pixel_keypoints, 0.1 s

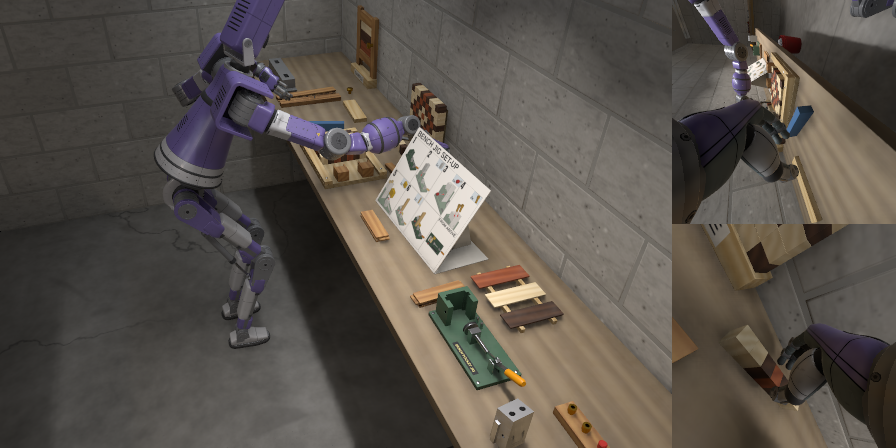R 388 -194 2121, 25 96 16, 87 -29 40, 36, tips 15 20 124, 24 71 125, 6 72 125, -10 40 66. L -213 -563 2486, 74 34 58, -33 -56 76, 44, tips 15 -17 124, 24 -76 125, 6 -76 126, -10 -40 66. Base. Camera 1966, 0 -81 -59

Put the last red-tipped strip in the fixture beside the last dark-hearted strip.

R596377503598426504607421502t500504500i500495500m500496500r500500500 L428285500448302498452308502t500500500i500500500r500501500 B500500500
